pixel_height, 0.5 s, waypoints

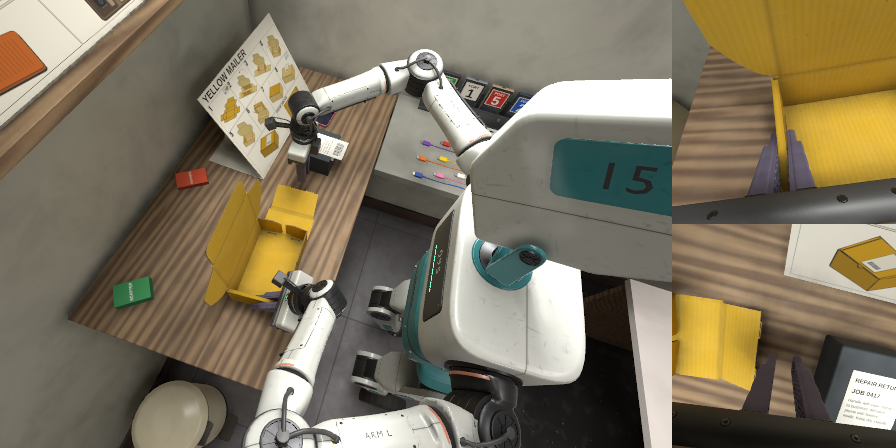R -26 814 596, 0 100 0, 25 0 97, 23. L -121 843 210, -63 76 15, 24 1 97, 9. Base. Camera 874, 8 88 47, 100 -9 0

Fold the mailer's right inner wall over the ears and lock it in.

R303174046500500500534 L258302026499500499498 B500500500
